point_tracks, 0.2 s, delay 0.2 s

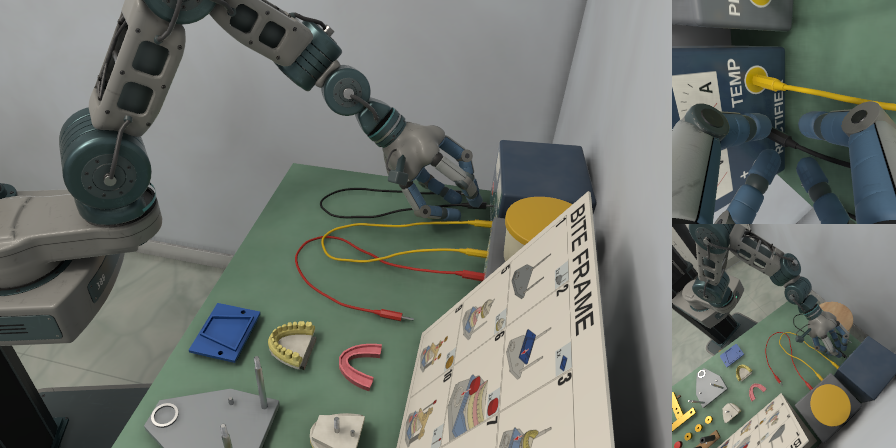R 207 -44 944, 74 60 29, -32 -7 95, 39, tips 0 -28 158, 31 0 158, 0 30 158, -18 0 158. Base. Camera 607, -2 -78 -62
0: (410.1, 149.1, 0.909)
1: (471.6, 196.7, 0.917)
2: (452.6, 195.8, 0.972)
3: (0.000, -0.028, 0.158)
4: (0.031, 0.000, 0.158)
5: (0.000, 0.030, 0.158)
6: (-0.018, 0.000, 0.158)
base: (0.000, 0.000, 0.000)

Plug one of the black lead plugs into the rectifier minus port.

0: (410.2, 149.3, 0.909)
1: (470.5, 197.0, 0.920)
2: (453.7, 196.2, 0.969)
4: (0.022, 0.000, 0.159)
5: (0.000, 0.021, 0.159)
